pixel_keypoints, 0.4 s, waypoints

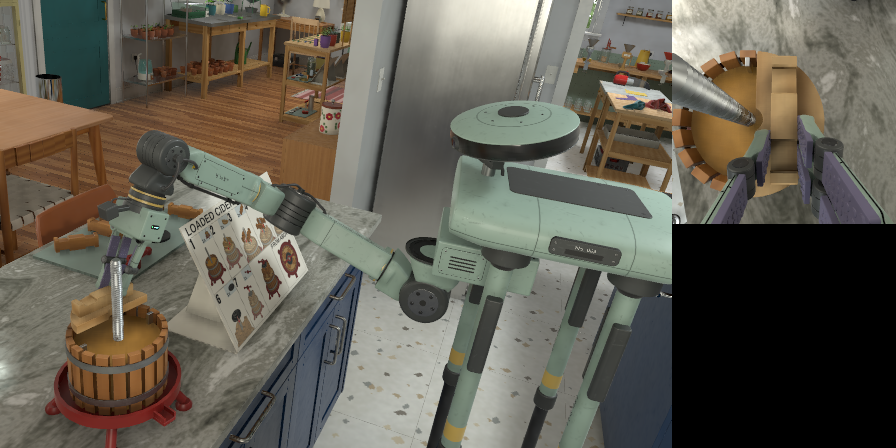R -390 104 1036, -35 93 5, -82 -33 47, 21. Base. Camera 808, 13 -90 -41

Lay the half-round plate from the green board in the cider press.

R304495500285593505278585495 B500500500
